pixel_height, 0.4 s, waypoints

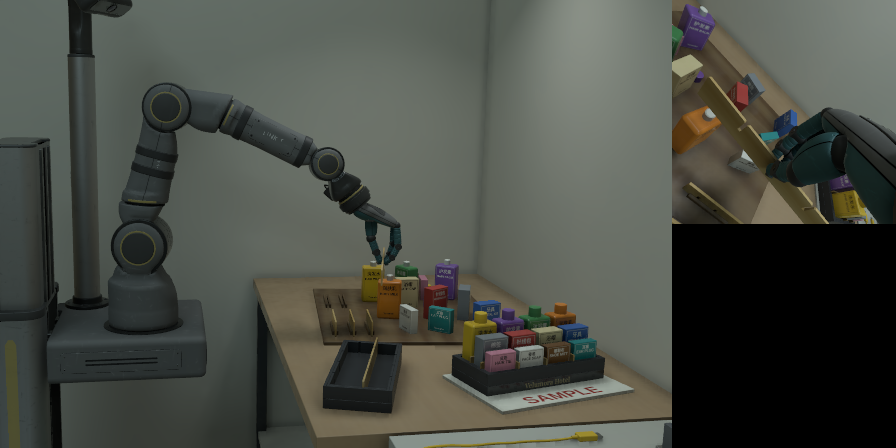R 100 318 1563, 5 100 -3, 100 -5 5, 0, tips 13 33 105, 18 46 105, 3 44 106. Base. Camera 470, 0 16 99, 100 -2 0

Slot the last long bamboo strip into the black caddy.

R385279146498502500500t499504499i500497499m501497498 B500500500
